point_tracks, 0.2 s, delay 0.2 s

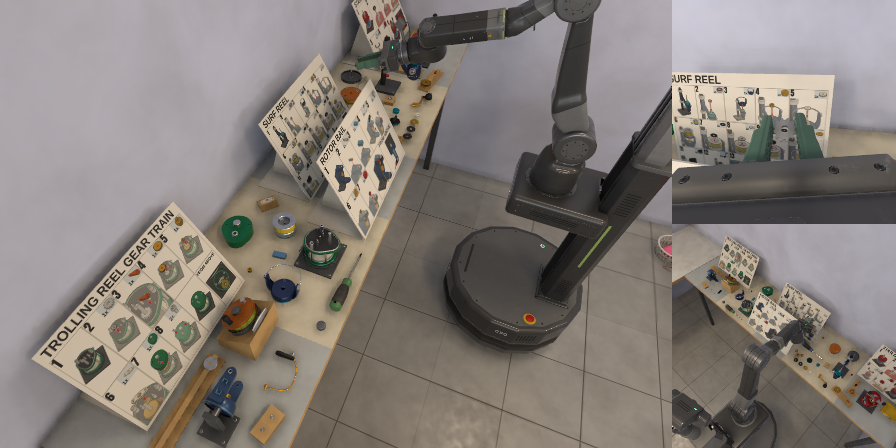R 79 -506 1348, -93 9 36, 17 -76 63, 24. Base. Camera 1822, 0 -64 -77
0: (397.6, 53.1, 1.305)
1: (359.2, 65.5, 1.334)
2: (361.0, 58.3, 1.362)
base: (0.000, 0.000, 0.000)

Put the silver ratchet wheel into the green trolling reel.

0: (397.3, 53.3, 1.305)
1: (359.4, 63.7, 1.341)
2: (360.3, 60.4, 1.354)
base: (0.075, 0.067, 0.018)
